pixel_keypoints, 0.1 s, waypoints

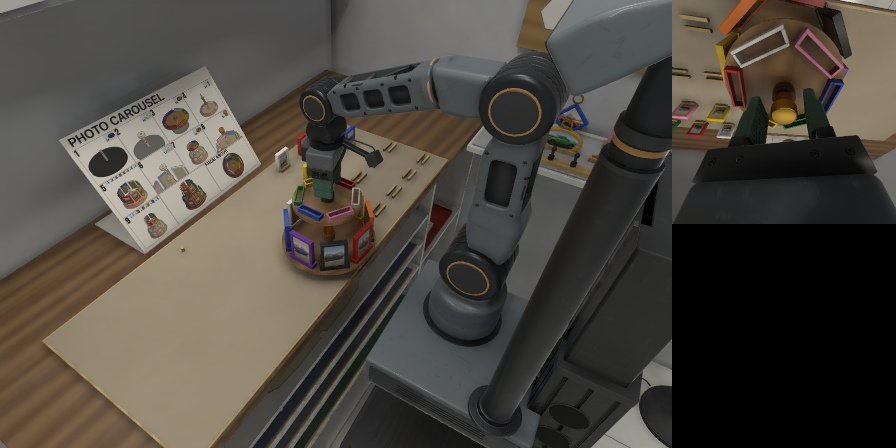R -18 -83 917, 1 72 69, -28 66 -69, 45. Base. Camera 770, -1 -72 -69

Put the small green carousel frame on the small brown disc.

R489354487495417489486444488 B500500500
